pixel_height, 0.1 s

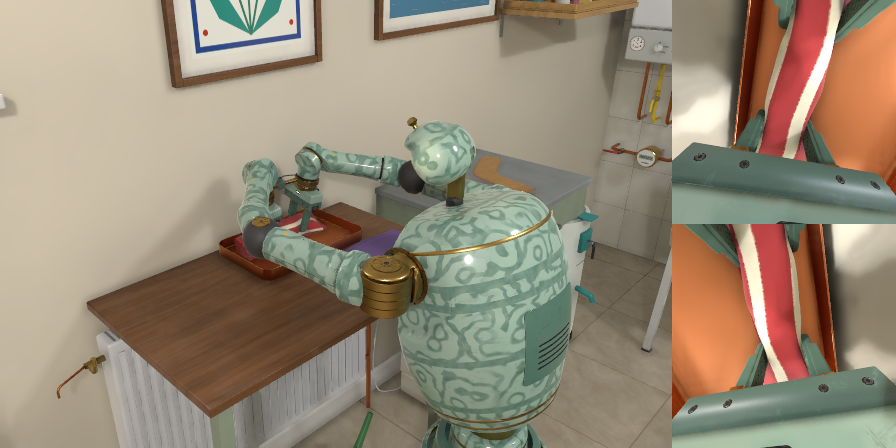R -125 752 1627, -24 97 5, -68 -20 71, 45. L -212 754 1551, -3 97 24, 67 20 -72, 49. Base. Camera 789, -1 42 91, 100 2 0

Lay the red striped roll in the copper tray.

R294223030501500500496 L262235030501499500496 B500500500
